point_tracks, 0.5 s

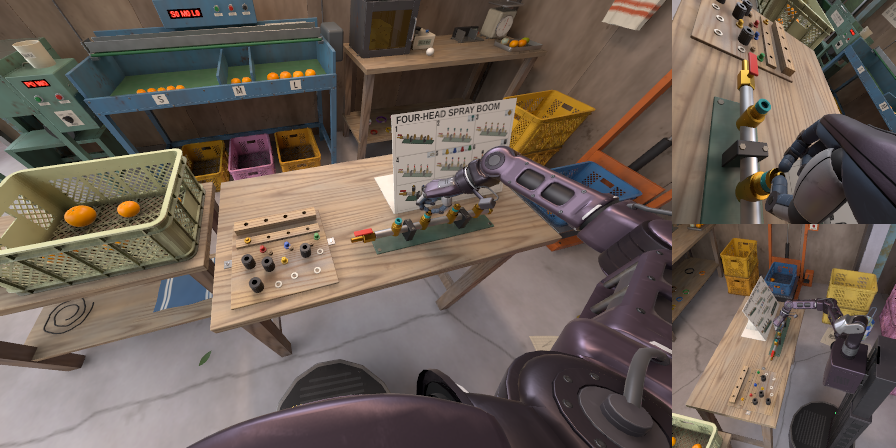R 259 -35 624, 4 61 79, -93 -28 26, 0, tips 15 29 91, 16 47 91, 5 37 55, -9 35 49, -18 34 45. Base. Head -9 52. Camera 567, 0 -61 -79
0: (442.5, 177.3, 0.530)
1: (431.6, 211.5, 0.622)
2: (424.1, 209.6, 0.627)
3: (0.015, 0.029, 0.091)
4: (0.016, 0.047, 0.091)
5: (0.005, 0.037, 0.055)
6: (-0.009, 0.035, 0.049)
7: (-0.018, 0.034, 0.045)
base: (0.000, 0.000, 0.000)
head: (-0.160, 0.909)

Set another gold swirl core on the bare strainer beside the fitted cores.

0: (443.0, 173.1, 0.520)
1: (433.1, 208.8, 0.611)
2: (423.0, 206.4, 0.618)
3: (0.015, 0.025, 0.091)
4: (0.016, 0.053, 0.091)
5: (0.005, 0.037, 0.057)
6: (-0.009, 0.035, 0.050)
7: (-0.017, 0.034, 0.045)
